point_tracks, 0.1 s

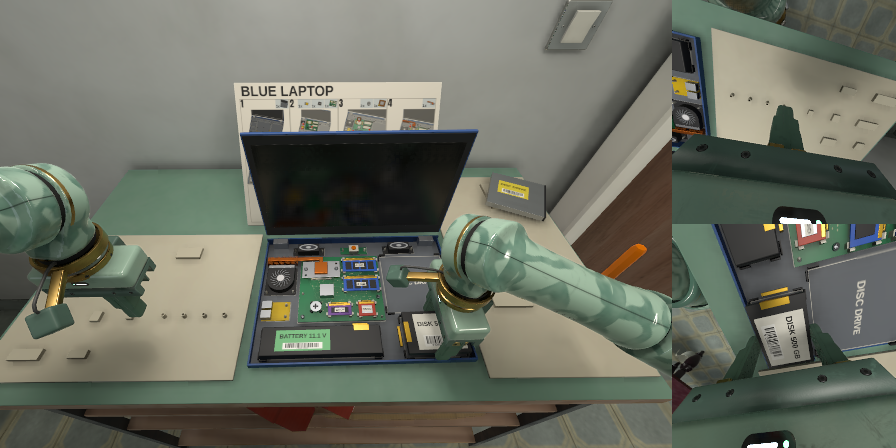R 165 172 484, 0 68 73, -3 -73 68, 69. L -298 124 437, 0 68 74, -100 2 -2, 0. Base. Head -1 47. Camera 508, 0 -68 -73
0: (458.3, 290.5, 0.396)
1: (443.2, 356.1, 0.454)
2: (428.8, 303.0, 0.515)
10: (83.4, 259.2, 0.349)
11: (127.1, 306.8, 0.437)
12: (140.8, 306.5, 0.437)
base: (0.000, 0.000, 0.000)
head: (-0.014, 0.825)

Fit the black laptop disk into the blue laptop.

0: (458.1, 291.5, 0.397)
1: (441.7, 353.0, 0.459)
2: (429.5, 305.8, 0.512)
10: (83.4, 259.3, 0.349)
11: (127.1, 306.9, 0.437)
12: (140.8, 306.5, 0.437)
head: (-0.016, 0.826)
